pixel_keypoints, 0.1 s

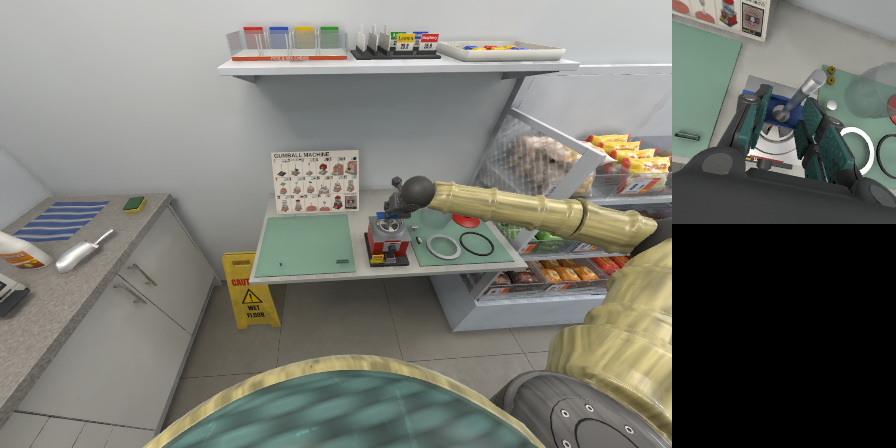R 212 -50 825, -2 15 99, 100 -3 2, 39. Base. Head -14 44. Camera 762, 0 -72 -70

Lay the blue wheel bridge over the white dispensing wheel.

R566473516549484514562483514 B500500500
